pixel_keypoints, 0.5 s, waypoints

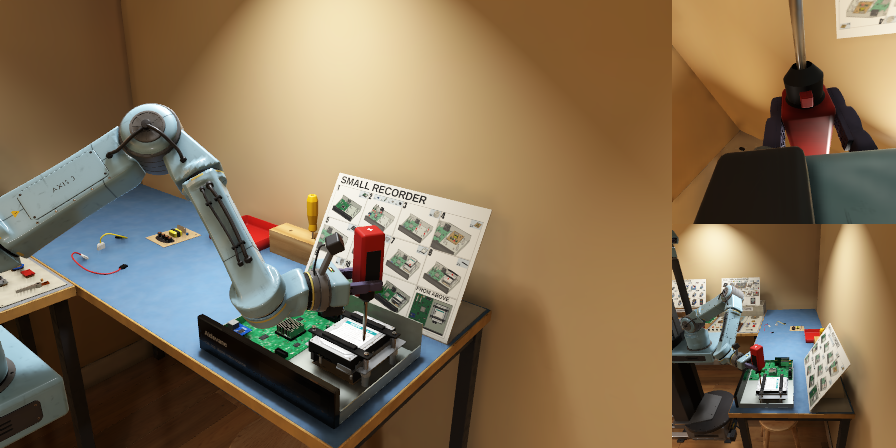R 64 102 915, 94 -6 35, -35 -35 87, 41. Base. Camera 656, 2 -93 -37

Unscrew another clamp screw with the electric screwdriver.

R472608499546608504533587495 B500500500
